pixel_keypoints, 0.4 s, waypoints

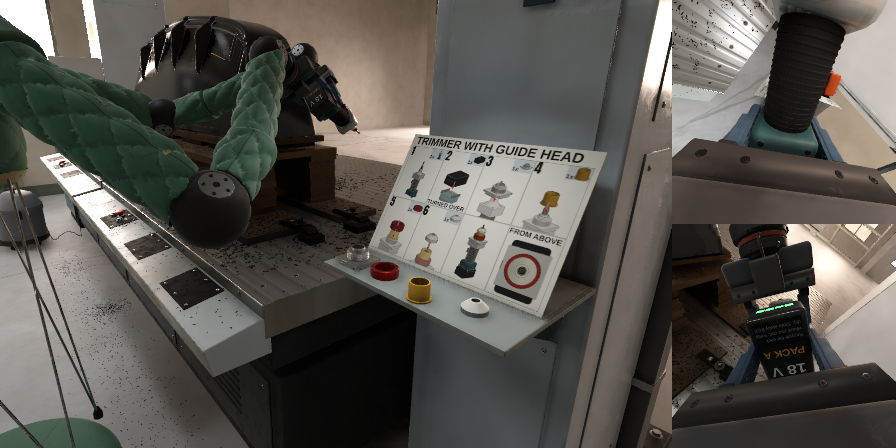R -54 -351 1139, 49 17 85, 79 -51 -35, 64. L -20 -327 1182, 37 84 -38, 79 -51 -34, 64. Base. Camera 461, 0 -95 -30

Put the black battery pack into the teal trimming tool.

R455278502470322501490297505 L477282499502314501482338499 B500500500
